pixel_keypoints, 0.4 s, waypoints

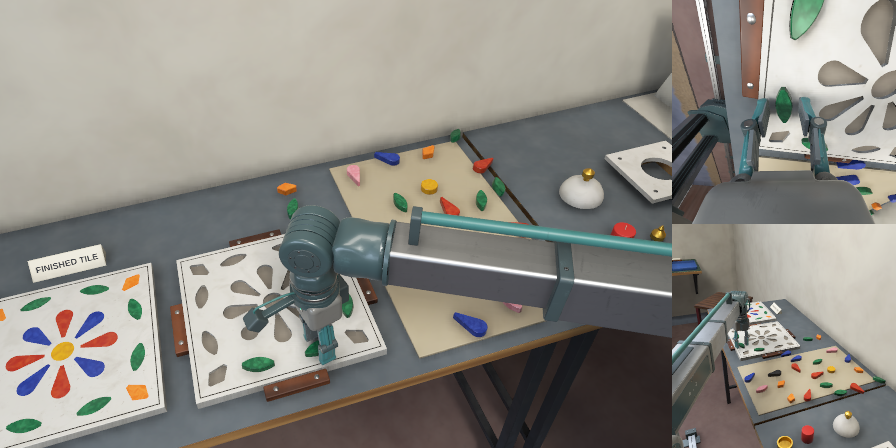R -26 186 881, 3 72 70, -50 -59 63, 38. Base. Camera 780, -4 -71 -70

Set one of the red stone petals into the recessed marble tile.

R478592487491686489474646489 B500499500
